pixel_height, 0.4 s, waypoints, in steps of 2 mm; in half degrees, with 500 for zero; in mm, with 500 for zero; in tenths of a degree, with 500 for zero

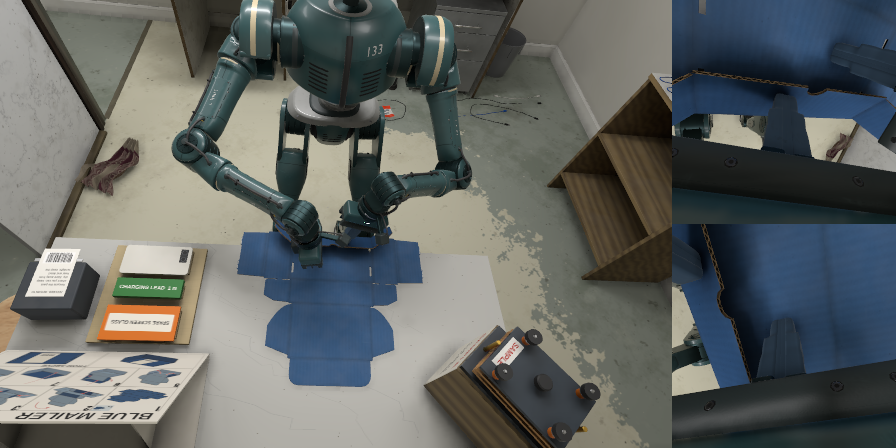R 43 870 421, 24 97 0, 2 -1 -100, 0. L 112 843 477, -34 94 -10, -94 -34 -1, 0. Base. Camera 1687, 9 85 52, 99 -10 0

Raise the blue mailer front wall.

R317262400501501501500 L353214443501486504500 B500500500
